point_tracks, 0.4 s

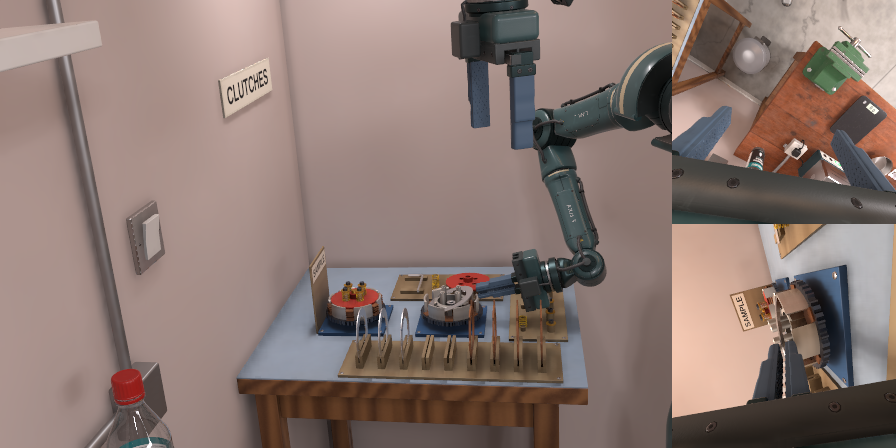R 295 133 1612, -92 23 31, 31 92 25, 5. L 175 -105 861, 9 95 31, 18 29 -94, 110. Base. Camera 724, -9 -95 -31
0: (542.0, 276.6, 1.575)
1: (480.3, 283.5, 1.609)
2: (483.7, 294.8, 1.615)
10: (495.3, 9.8, 0.823)
11: (522.7, 136.6, 0.800)
12: (477.9, 114.9, 0.922)
base: (0.000, 0.000, 0.000)

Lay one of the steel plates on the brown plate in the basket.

0: (535.5, 263.1, 1.569)
1: (475.5, 279.1, 1.608)
2: (484.9, 295.6, 1.615)
